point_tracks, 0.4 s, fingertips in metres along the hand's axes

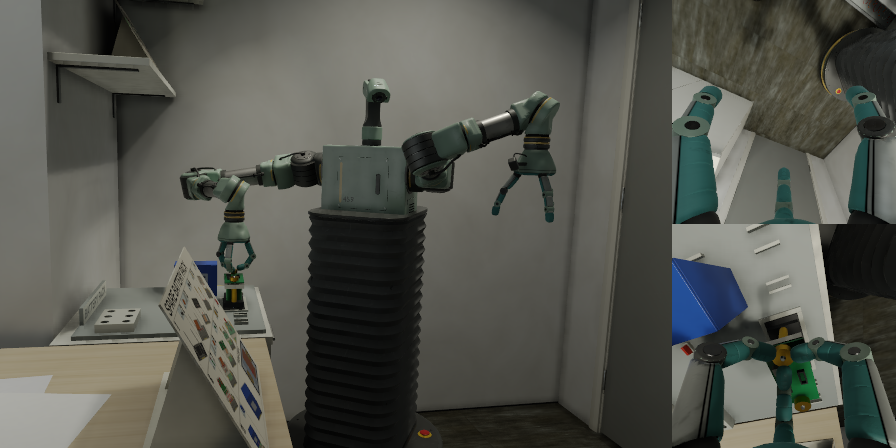R -303 139 1659, -4 99 14, 81 11 -58, 19, tips 0 -18 132, 14 8 131, -15 9 132. L 466 -28 1337, -3 99 13, -93 -8 35, 142, tips 0 82 147, 71 -41 147, -71 -41 147. Base. Camera 470, 3 -99 -13
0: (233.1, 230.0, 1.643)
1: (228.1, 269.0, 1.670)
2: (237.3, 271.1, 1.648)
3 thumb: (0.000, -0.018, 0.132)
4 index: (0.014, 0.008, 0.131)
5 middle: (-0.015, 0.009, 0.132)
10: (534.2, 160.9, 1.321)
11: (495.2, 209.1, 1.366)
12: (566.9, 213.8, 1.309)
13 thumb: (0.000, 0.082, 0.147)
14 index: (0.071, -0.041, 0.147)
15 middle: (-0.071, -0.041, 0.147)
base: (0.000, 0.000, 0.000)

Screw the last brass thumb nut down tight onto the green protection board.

0: (233.0, 230.5, 1.641)
1: (228.4, 269.4, 1.671)
2: (237.2, 271.7, 1.645)
3 thumb: (0.000, -0.020, 0.132)
4 index: (0.016, 0.009, 0.131)
5 middle: (-0.016, 0.009, 0.132)
10: (534.1, 160.9, 1.321)
11: (495.2, 209.2, 1.366)
12: (566.9, 213.8, 1.309)
